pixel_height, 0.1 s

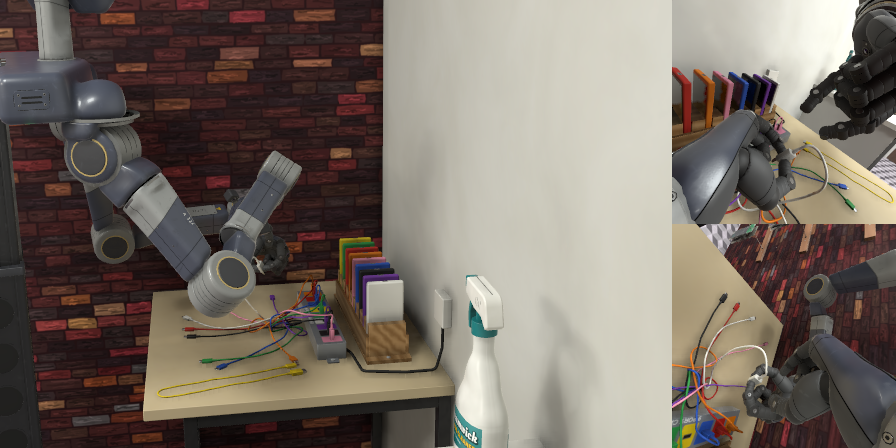R -172 534 1833, 25 77 59, -96 10 27, 17, tips 15 24 124, 15 69 126, 6 43 74, -10 40 66, -21 39 60. L -166 609 1852, -18 50 -85, -94 17 30, 0, tips 17 -35 106, 19 -54 108, 6 -45 63, -10 -43 56, -22 -42 51. Base. Camera 739, 0 26 97, 100 1 0

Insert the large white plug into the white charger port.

R254241202495513496501t500500500i500500500m500500500r500500499l500499499 L262272130501500500500t501492496i501508495m500501500r500500500l500500500 B500500500
